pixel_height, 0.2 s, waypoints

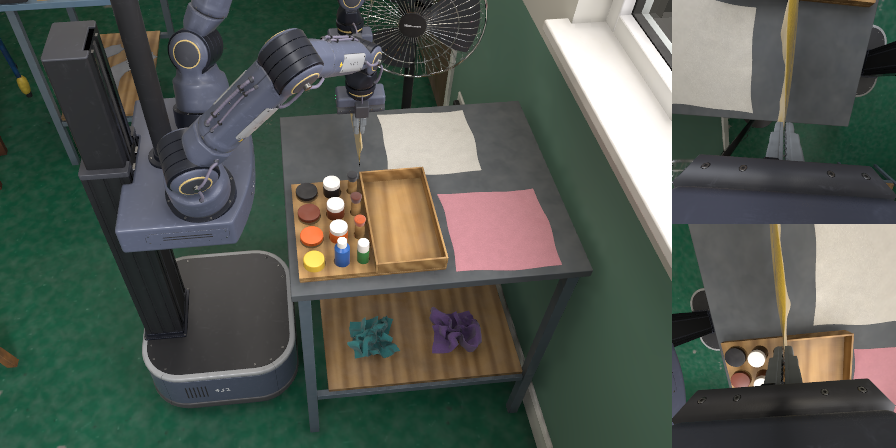R 47 1061 1218, -1 100 8, 100 0 9, 2. L 28 1062 1441, 0 100 -9, -100 -1 -9, 2. Base. Camera 1238, -1 76 65, 100 1 0

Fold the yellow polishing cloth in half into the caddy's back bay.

R372128181500500500501 L362073180500500500501 B500500500
